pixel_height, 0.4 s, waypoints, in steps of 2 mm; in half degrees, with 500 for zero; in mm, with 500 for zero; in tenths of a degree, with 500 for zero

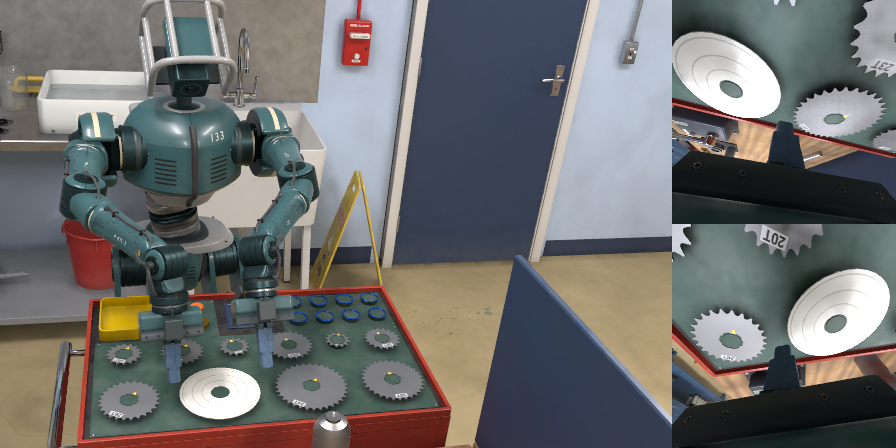R -217 877 1131, 12 94 -32, 95 -1 32, 0. L -53 870 1184, 17 84 -51, 95 0 31, 0. Base. Camera 1898, 4 43 90, 100 -9 0

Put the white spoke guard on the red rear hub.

R173374510500500500501 L265364510 B499500500
